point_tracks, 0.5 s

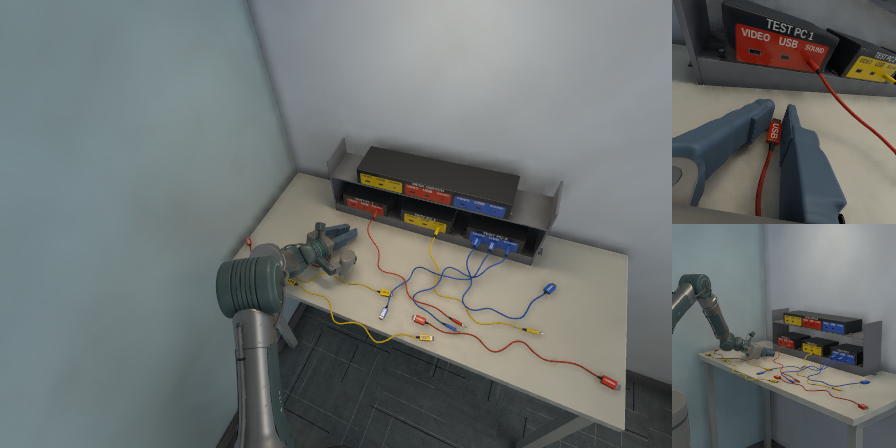R 54 28 1174, 74 -33 59, 66 52 -53, 14. Base. Camera 945, -13 -63 -77
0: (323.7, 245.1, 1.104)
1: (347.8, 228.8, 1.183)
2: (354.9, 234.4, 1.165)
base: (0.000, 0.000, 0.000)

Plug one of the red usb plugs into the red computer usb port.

0: (323.5, 245.3, 1.104)
1: (346.1, 227.8, 1.188)
2: (356.4, 235.8, 1.162)
